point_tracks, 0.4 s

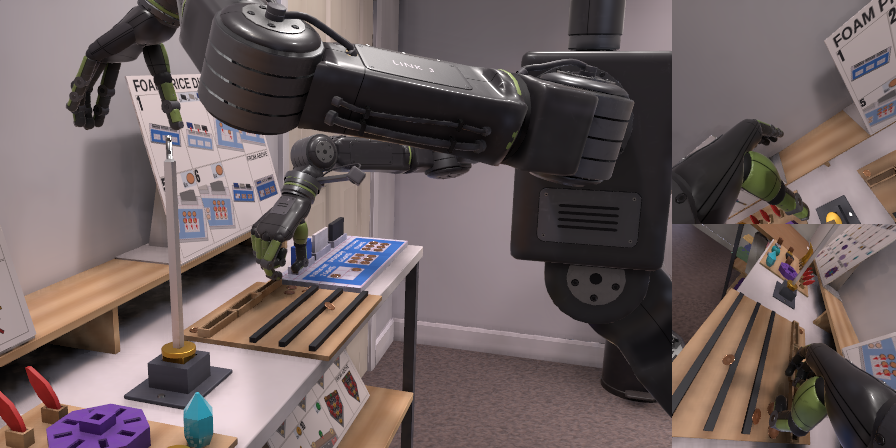R -83 91 1180, 1 97 23, -57 19 -80, 18, tips 17 24 106, 17 70 108, 7 44 74, -10 40 66, -21 39 59. L -253 -131 883, 0 98 22, 95 7 -30, 96, tips 15 12 123, 21 -106 124, 4 -106 125, -13 -107 122, -28 -104 102. Base. Camera 395, 1 -97 -22
0: (283.3, 207.2, 1.153)
1: (292.1, 274.5, 1.195)
2: (278.0, 280.3, 1.165)
3: (0.017, 0.024, 0.106)
4: (0.017, 0.070, 0.108)
5: (0.007, 0.044, 0.074)
6: (-0.010, 0.040, 0.066)
7: (-0.021, 0.039, 0.059)
10: (127.2, 18.7, 0.857)
11: (174.0, 119.5, 0.866)
12: (94.0, 117.0, 0.901)
13: (0.015, 0.012, 0.123)
14: (0.021, -0.106, 0.124)
15: (0.004, -0.106, 0.125)
16: (-0.013, -0.107, 0.122)
17: (-0.028, -0.104, 0.102)
base: (0.000, 0.000, 0.000)

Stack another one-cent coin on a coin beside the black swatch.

0: (237.2, 218.2, 1.077)
1: (246.6, 289.6, 1.120)
2: (232.4, 296.6, 1.087)
3: (0.017, 0.024, 0.107)
4: (0.017, 0.070, 0.107)
10: (126.7, 18.8, 0.856)
11: (173.7, 119.6, 0.865)
12: (93.6, 117.2, 0.900)
